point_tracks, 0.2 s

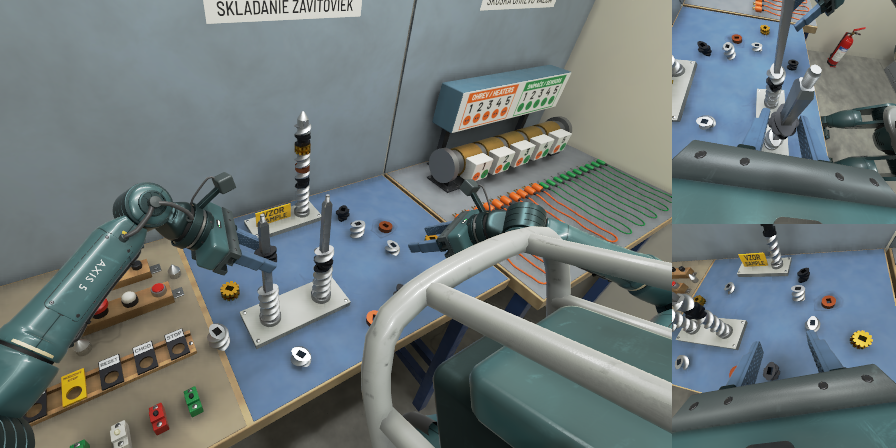R 186 31 768, -64 15 75, 63 -47 62, 62. L -124 56 626, 67 37 64, 33 62 -71, 39. Base. Camera 651, 7 -76 -64
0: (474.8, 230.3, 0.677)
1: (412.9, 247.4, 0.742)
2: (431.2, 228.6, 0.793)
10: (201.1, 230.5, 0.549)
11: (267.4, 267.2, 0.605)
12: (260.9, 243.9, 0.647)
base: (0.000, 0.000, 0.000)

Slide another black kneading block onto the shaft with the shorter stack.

0: (475.1, 230.2, 0.677)
1: (413.2, 247.3, 0.742)
2: (431.4, 228.5, 0.793)
10: (207.3, 252.8, 0.580)
11: (267.5, 278.0, 0.649)
12: (265.4, 270.1, 0.663)
